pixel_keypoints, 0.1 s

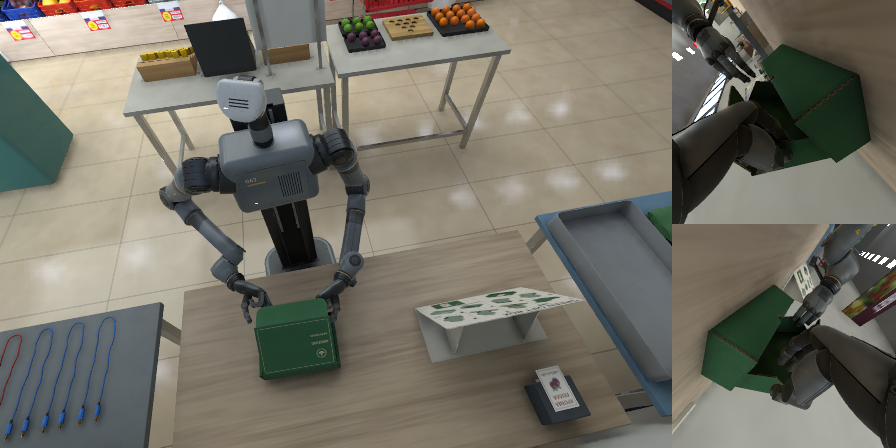R -266 315 1090, 18 84 -51, 98 -17 6, 31, tips 16 23 123, 26 71 125, 6 70 124, -13 40 67. L -20 323 1071, 13 83 -54, 99 -14 2, 0, tips 17 -42 122, 24 -55 125, 6 -54 123, -14 -43 56. Base. Camera 1975, -4 -55 -83

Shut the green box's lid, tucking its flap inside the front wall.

R411583482409637501420634495t500499500i500499500m500500500r500500499 L489595501496645501490646501t504473486i498521490m500510494r500500500 B500500500
